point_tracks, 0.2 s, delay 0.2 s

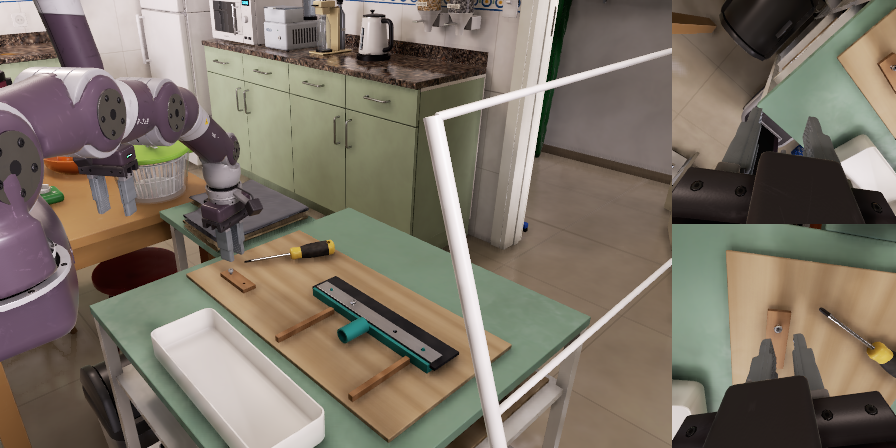R -214 56 1121, 2 87 49, 52 -43 74, 22. L -426 -33 1055, 1 90 44, 98 8 -19, 46. Base. Camera 616, -1 -90 -44
0: (224.4, 198.1, 1.063)
1: (224.8, 254.8, 1.106)
2: (238.0, 245.4, 1.137)
10: (103.6, 146.6, 1.002)
11: (131.3, 207.2, 1.048)
12: (100.5, 204.6, 1.061)
base: (0.000, 0.000, 0.000)

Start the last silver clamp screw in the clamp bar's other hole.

0: (221.2, 197.7, 1.066)
1: (222.6, 254.4, 1.109)
2: (233.9, 244.4, 1.141)
10: (103.7, 146.6, 1.002)
11: (131.3, 207.3, 1.048)
12: (100.6, 204.6, 1.061)
